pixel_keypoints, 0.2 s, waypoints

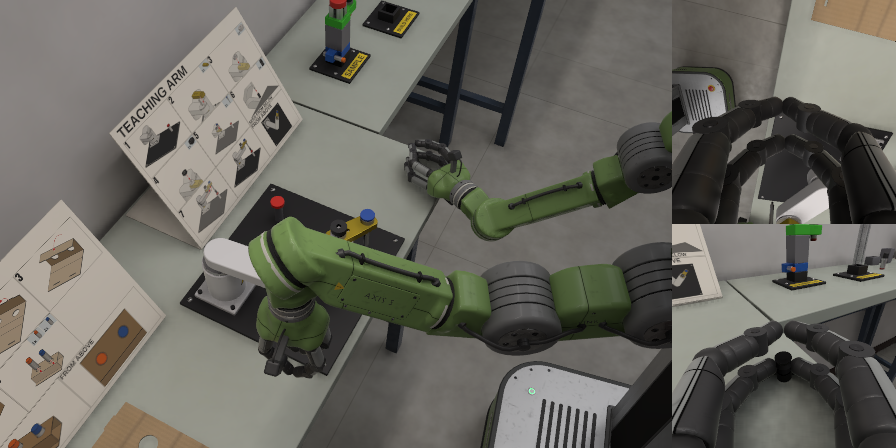R 177 -157 1531, -54 -59 60, 84 -43 33, 0, tips 18 -8 147, 18 8 147, -18 13 147, -18 -14 147. L -57 193 1004, -1 61 79, -96 -23 17, 0, tips 19 5 146, 18 -8 146, -18 -5 146, -18 8 146. Base. Camera 1155, 0 -61 -80

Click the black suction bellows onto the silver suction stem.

R613438499576394500581390499t500500500i500501500m500492496r500508497 L456635500t500497499i500504498m500504499r500496499
